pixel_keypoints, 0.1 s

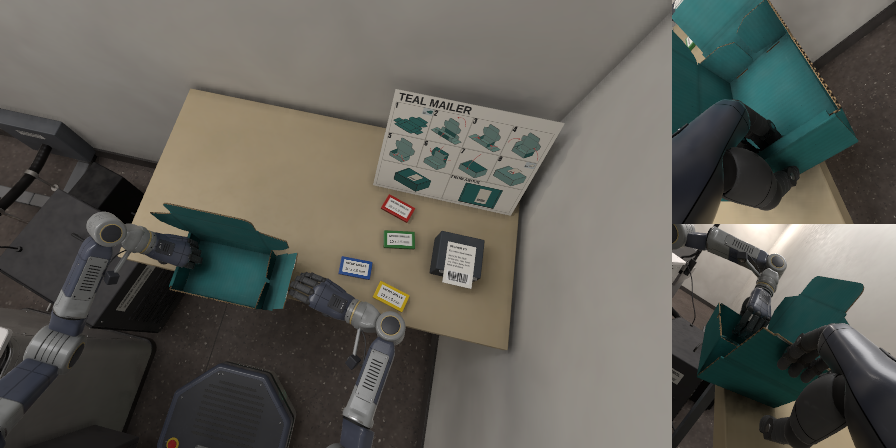R -83 183 930, -60 -4 80, -67 -52 -53, 51, tips 15 14 124, 21 80 126, 4 79 125, -12 80 122, -28 83 109. L -417 109 1015, -5 30 95, -98 -19 1, 4, tips 17 -40 122, 19 -57 124, 4 -61 121, -12 -59 121, -27 -63 109. Base. Camera 1883, 0 -32 -95

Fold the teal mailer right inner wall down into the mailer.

R481610485465607488441589481t500499500i500500500m500500500r500500500l500500500 L335544508348557507354559507t504464478i501522490m500500500r500504499l500500500 B500500500
